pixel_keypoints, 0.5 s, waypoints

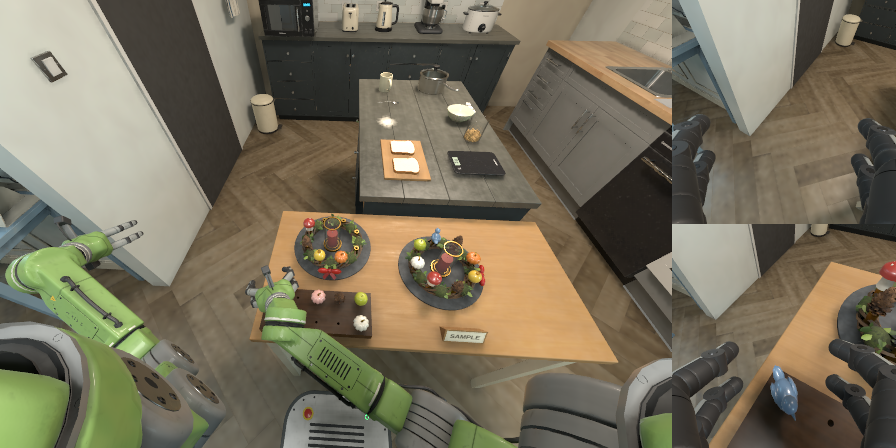R -189 170 717, -35 -12 93, 89 -35 29, 80, tips 18 -48 147, 18 48 147, -18 48 147, -18 -48 147. L -659 40 705, -37 -20 91, 89 -35 29, 126, tips 18 74 147, 18 -74 147, -18 -74 147, -18 74 147. Base. Head 3 50. Camera 1600, 0 -64 -77

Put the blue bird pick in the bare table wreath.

R442618541425600540449585529t500513500i500487500m500487500r500513500 L248538500 B500500500
